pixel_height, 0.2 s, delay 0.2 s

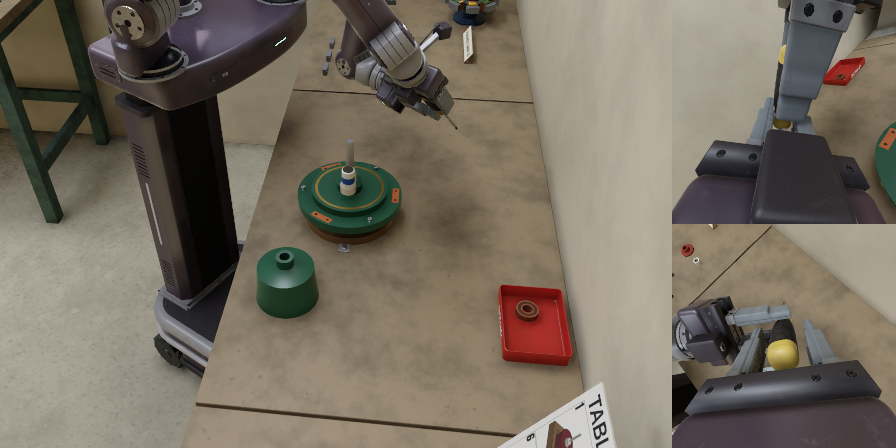R 182 711 1138, 43 77 47, 74 0 -67, 54. L 196 734 1154, 73 7 -68, -55 65 -53, 29. Base. Camera 944, -1 67 74, 100 1 0

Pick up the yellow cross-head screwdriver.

R433099231500501500467 L438105210500500500490 B500500500
